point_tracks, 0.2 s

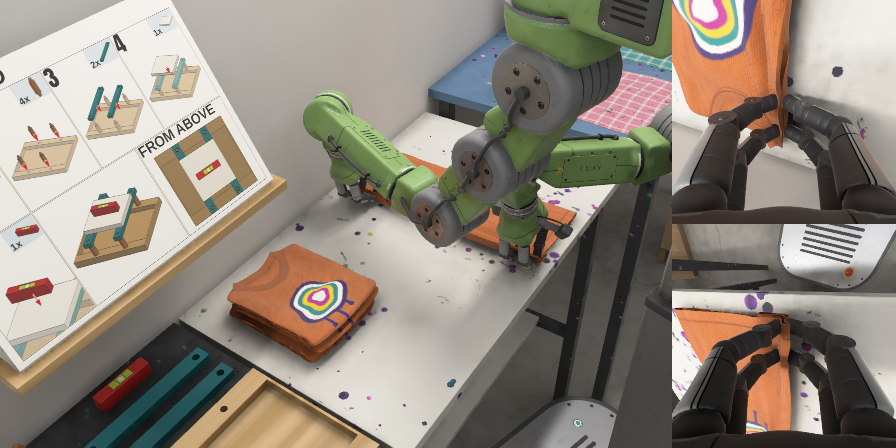R 348 53 1328, 27 56 78, -55 75 -35, 0, tips 18 -8 147, 18 8 147, -18 6 146, -18 -10 146. L 62 -67 1516, 30 52 80, -54 79 -30, 1, tips 19 5 147, 18 -12 147, -18 -10 147, -18 7 147. Base. Camera 1735, -8 -77 -63
0: (520.2, 214.6, 1.235)
1: (527.3, 247.9, 1.332)
2: (522.2, 256.3, 1.325)
3: (0.018, -0.008, 0.147)
4: (0.018, 0.008, 0.147)
5: (-0.018, 0.006, 0.146)
6: (-0.018, -0.010, 0.146)
10: (348.1, 157.3, 1.419)
11: (361.9, 194.9, 1.513)
12: (367.2, 187.2, 1.519)
13: (0.019, 0.005, 0.147)
14: (0.018, -0.012, 0.147)
15: (-0.018, -0.010, 0.147)
16: (-0.018, 0.007, 0.147)
base: (0.000, 0.000, 0.000)

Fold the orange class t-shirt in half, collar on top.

0: (520.4, 214.1, 1.234)
1: (527.2, 247.8, 1.331)
2: (522.1, 256.1, 1.324)
3: (0.018, 0.013, 0.135)
4: (0.018, -0.023, 0.128)
5: (-0.018, -0.024, 0.127)
6: (-0.018, 0.021, 0.128)
10: (348.0, 156.9, 1.418)
11: (361.9, 194.4, 1.512)
12: (367.0, 187.0, 1.518)
13: (0.019, -0.016, 0.134)
14: (0.018, 0.020, 0.128)
15: (-0.018, 0.023, 0.127)
16: (-0.018, -0.025, 0.127)
